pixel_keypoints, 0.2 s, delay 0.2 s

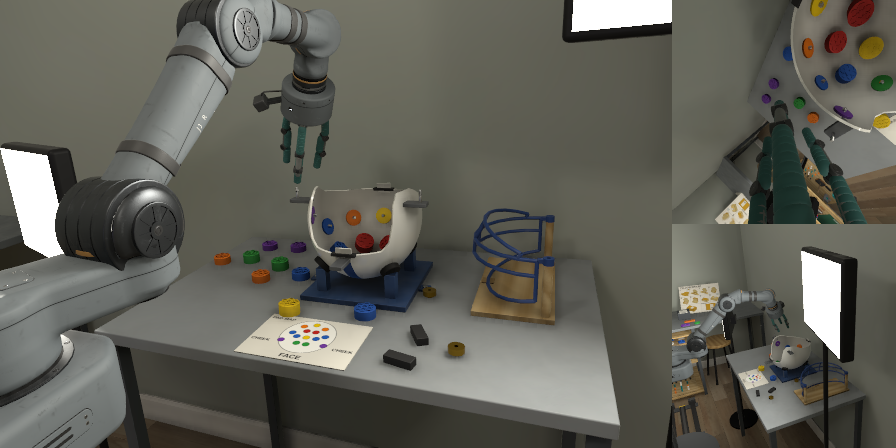R -76 -126 1079, -13 67 73, 80 51 -33, 61. Base. Camera 437, -7 -96 -29

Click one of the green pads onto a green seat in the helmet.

R444386549428429549450463546 B500500500
